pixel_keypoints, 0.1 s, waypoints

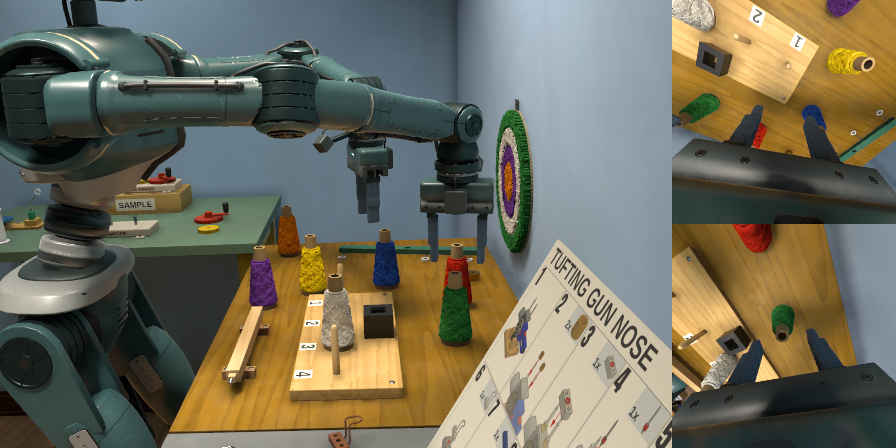R 194 48 1129, 5 96 26, 97 2 -25, 62. L 59 -23 1284, 4 96 26, -22 -25 94, 58. Base. Camera 494, -5 -97 -26

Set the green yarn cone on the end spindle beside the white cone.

R620436500595544500646547500 L529383500 B500500500
